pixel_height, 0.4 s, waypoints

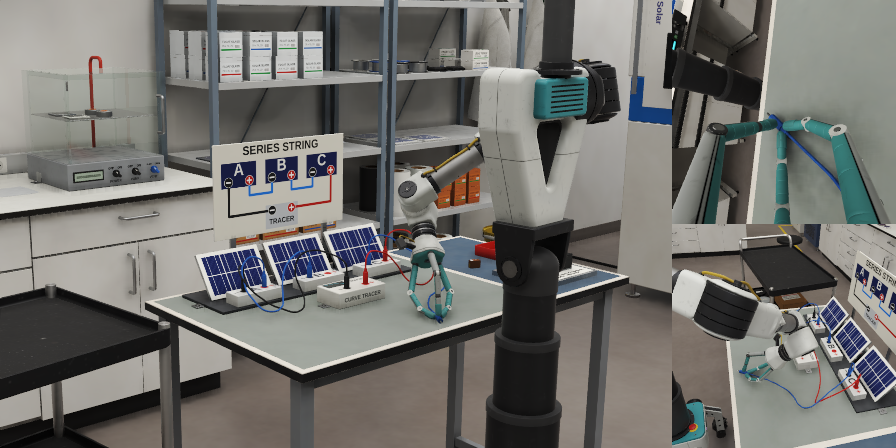R 237 678 2103, 9 71 -70, -9 71 70, 9, tips 0 -18 199, 7 0 197, -8 0 197. Base. Camera 687, 0 22 98, 100 -1 0

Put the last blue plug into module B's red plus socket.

R435301038500500500497t500501500i487501497m513501497 B500500500
